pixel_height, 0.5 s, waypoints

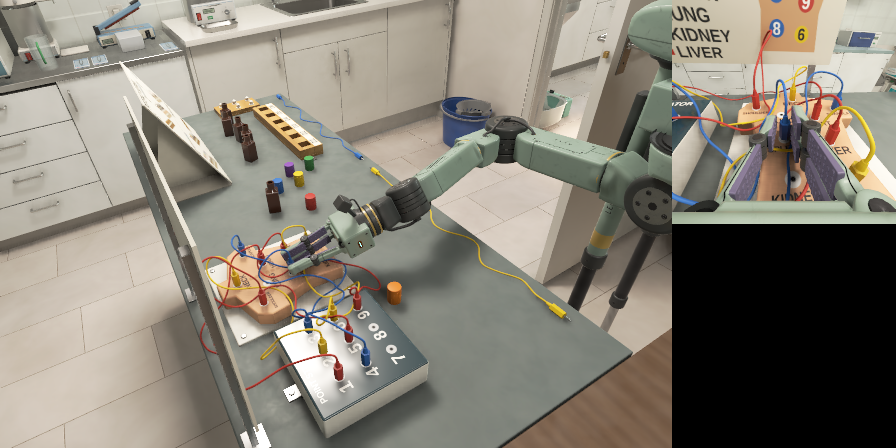R -113 546 610, -90 28 -34, -37 -4 93, 18. Base. Camera 611, -4 60 80, 100 7 0

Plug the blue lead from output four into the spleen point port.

R294259067500501498501 B500500500
